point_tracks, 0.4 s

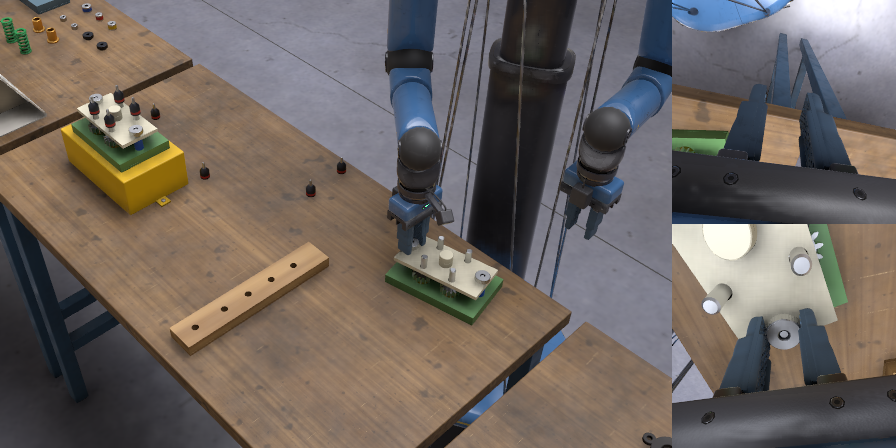R 144 34 1640, 0 73 68, -75 45 -48, 28. L 456 3 1604, 0 73 68, 72 47 -51, 30. Base. Camera 1215, 0 -73 -68
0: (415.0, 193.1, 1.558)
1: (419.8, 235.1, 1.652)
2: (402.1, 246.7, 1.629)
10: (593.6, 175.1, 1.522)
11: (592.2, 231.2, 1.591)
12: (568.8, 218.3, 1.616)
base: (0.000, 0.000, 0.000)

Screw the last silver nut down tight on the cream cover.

0: (415.0, 192.8, 1.558)
1: (415.5, 239.0, 1.643)
2: (406.3, 242.2, 1.636)
10: (593.6, 175.2, 1.521)
11: (592.3, 231.2, 1.591)
12: (568.9, 218.3, 1.616)
